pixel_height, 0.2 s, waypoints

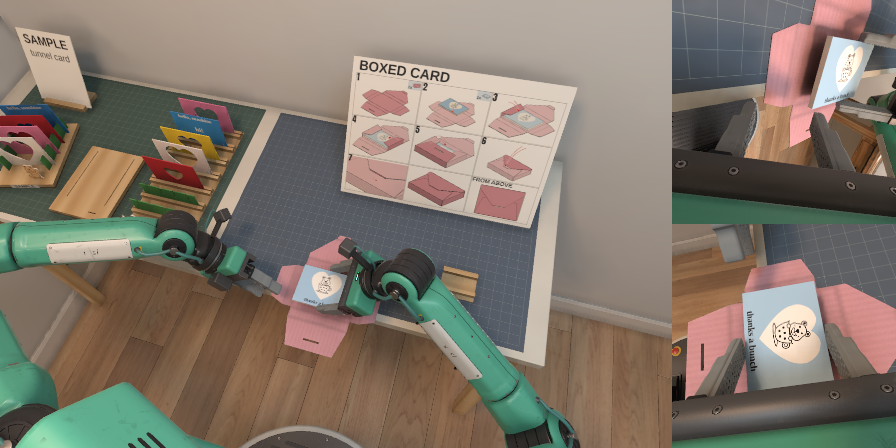R -64 877 370, -67 71 21, 30 0 96, 79. L -193 877 372, 65 73 -20, 70 -68 -22, 54. Base. Camera 914, -5 86 51, 100 6 0

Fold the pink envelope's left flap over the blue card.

R329290022500499500495 L265289031500500500499 B500500500
